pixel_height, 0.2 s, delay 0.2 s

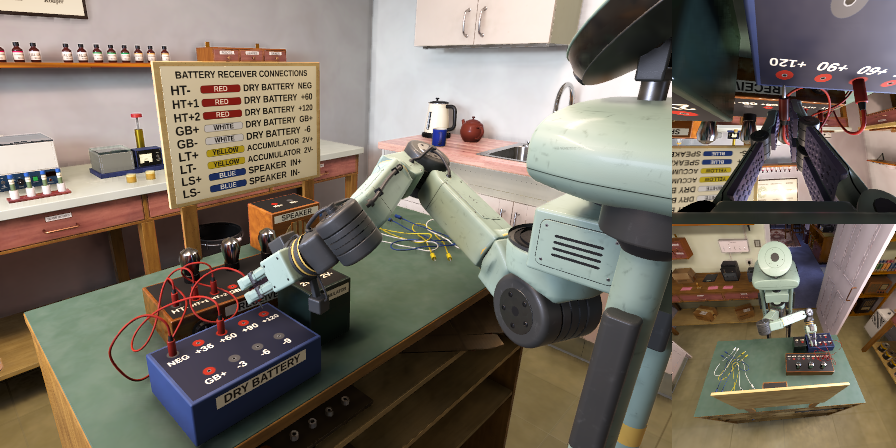R -136 363 670, -63 60 49, -61 -1 -79, 11. Base. Camera 482, 0 35 94, 100 -1 0

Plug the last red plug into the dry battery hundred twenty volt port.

R254287118506500507498 B500500500
